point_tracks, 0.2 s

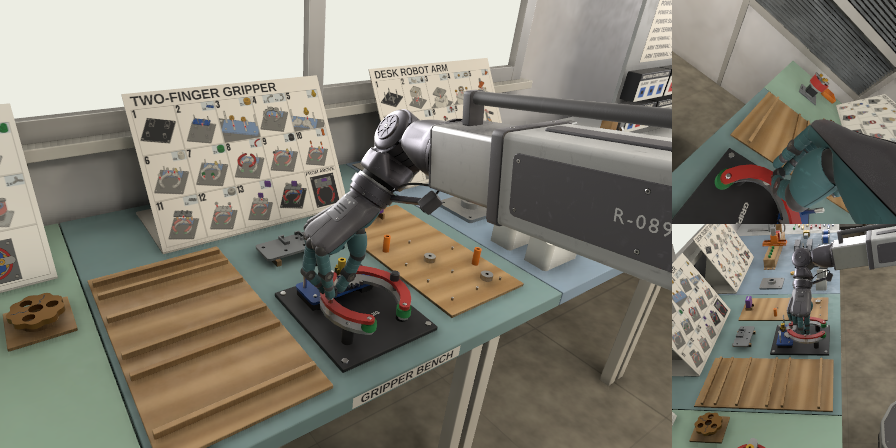R -3 90 730, -5 88 47, -88 19 -44, 7, tips 14 36 121, 24 58 122, 6 59 122, -8 29 64, -17 31 56. Base. Camera 510, 5 -88 -48
0: (336.6, 211.4, 0.673)
1: (340.9, 283.1, 0.736)
2: (324.3, 287.7, 0.724)
3: (0.014, 0.036, 0.121)
4: (0.024, 0.058, 0.122)
5: (0.006, 0.059, 0.122)
6: (-0.008, 0.029, 0.064)
7: (-0.017, 0.031, 0.056)
base: (0.000, 0.000, 0.000)

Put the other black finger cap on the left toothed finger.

0: (336.6, 211.4, 0.673)
1: (338.7, 283.6, 0.734)
2: (326.5, 287.0, 0.725)
3: (0.014, 0.043, 0.119)
4: (0.023, 0.055, 0.121)
5: (0.006, 0.054, 0.120)
6: (-0.008, 0.029, 0.063)
7: (-0.016, 0.030, 0.057)
